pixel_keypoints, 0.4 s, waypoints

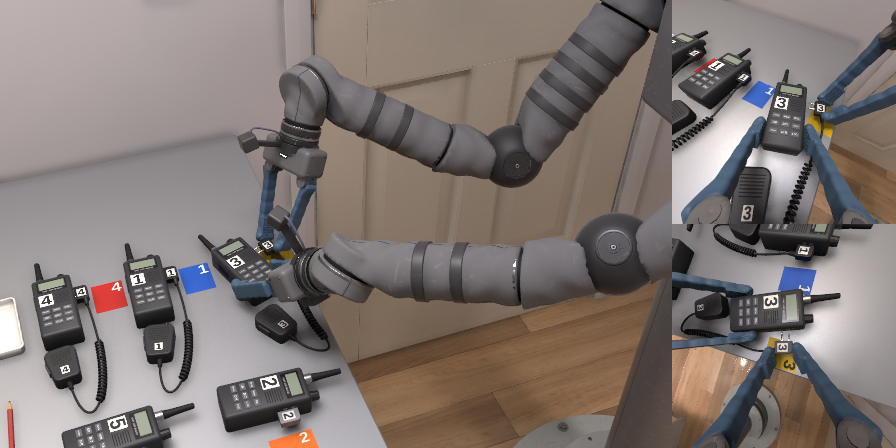R -99 22 1477, -24 92 29, -70 -38 61, 26. L -116 85 1406, -53 11 84, 75 -40 53, 57. Camera 1019, 0 -75 -66

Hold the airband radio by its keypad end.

R451416498441528500427515495 L463572501441567498407594503
